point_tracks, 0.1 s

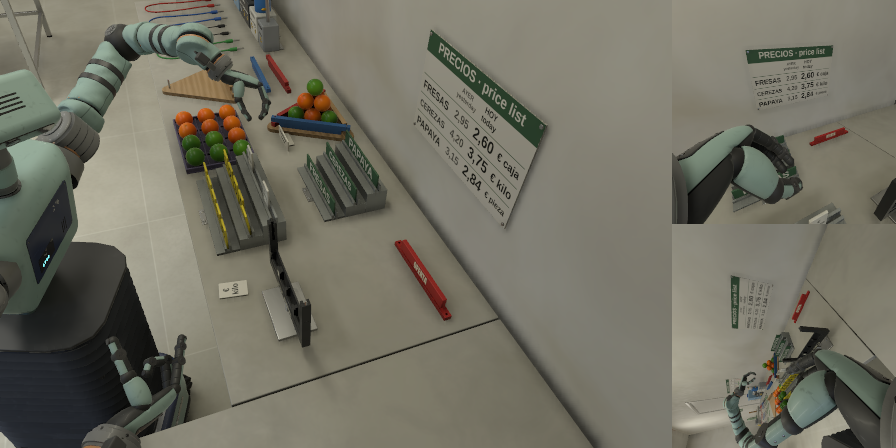R -245 156 644, -23 -91 35, 61 15 78, 61, tips 13 -11 103, 13 89 104, 5 37 62. L -187 -251 1130, 19 97 11, -93 22 -29, 16, tips 13 -25 104, 18 -54 105, 3 -54 105. Base. Camera 922, 5 -71 -70
0: (158.7, 438.0, 0.603)
1: (120.1, 342.7, 0.613)
2: (175.8, 340.0, 0.676)
3: (0.013, -0.011, 0.103)
4: (0.013, 0.089, 0.104)
5: (0.005, 0.037, 0.062)
10: (243.0, 62.0, 1.116)
11: (246.4, 115.7, 1.125)
12: (261.7, 113.3, 1.135)
13: (0.013, -0.025, 0.104)
14: (0.018, -0.054, 0.105)
15: (0.003, -0.054, 0.105)
base: (0.000, 0.000, 0.000)

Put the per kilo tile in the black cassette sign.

0: (159.1, 436.3, 0.605)
1: (123.8, 340.9, 0.619)
2: (175.0, 339.7, 0.678)
3: (0.013, -0.005, 0.104)
4: (0.013, 0.083, 0.105)
5: (0.006, 0.037, 0.062)
10: (242.9, 62.0, 1.116)
11: (246.3, 115.8, 1.125)
12: (261.7, 113.4, 1.135)
15: (0.003, -0.054, 0.106)
